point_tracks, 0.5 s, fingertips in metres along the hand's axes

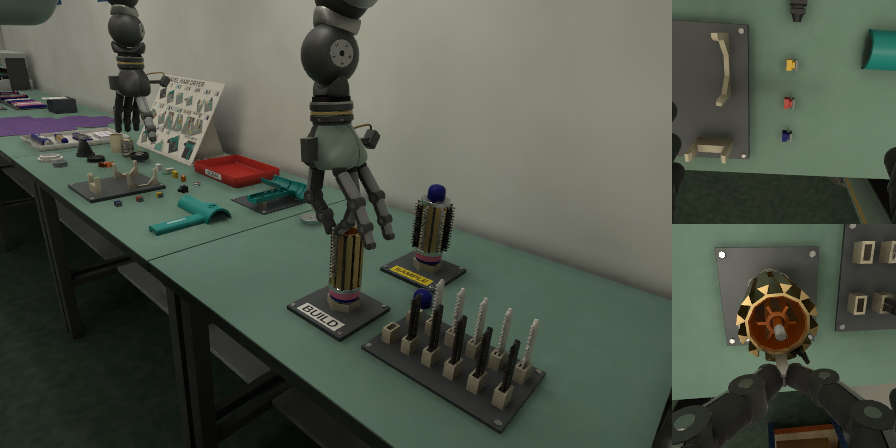R -1 0 648, 3 95 31, 77 18 -62, 0, tips 0 -9 145, 23 78 145, 0 7 147, -23 78 145. L -498 -237 1111, -4 93 38, 71 29 -64, 126, tips 0 76 145, 23 -74 147, 0 -74 147, -23 -74 147. Base. Camera 404, 4 -93 -38
0: (331.6, 141.2, 0.611)
1: (329.0, 222.1, 0.654)
2: (339.4, 224.5, 0.642)
3 thumb: (0.000, -0.009, 0.145)
4 index: (0.023, 0.078, 0.145)
5 middle: (0.000, 0.007, 0.147)
6 ring: (-0.023, 0.078, 0.145)
10: (131.9, 79.6, 1.066)
11: (150.8, 134.0, 1.064)
12: (126.4, 125.0, 1.158)
13 thumb: (0.000, 0.076, 0.145)
14 index: (0.023, -0.074, 0.147)
15 middle: (0.000, -0.074, 0.147)
16 ring: (-0.023, -0.074, 0.147)
base: (0.000, 0.000, 0.000)

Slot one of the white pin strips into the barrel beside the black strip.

0: (331.3, 143.3, 0.611)
1: (328.5, 223.9, 0.655)
2: (339.4, 226.4, 0.642)
3 thumb: (0.000, -0.011, 0.145)
4 index: (0.023, 0.078, 0.146)
5 middle: (0.000, 0.009, 0.147)
10: (131.7, 79.5, 1.065)
11: (150.7, 134.0, 1.064)
12: (126.3, 125.0, 1.157)
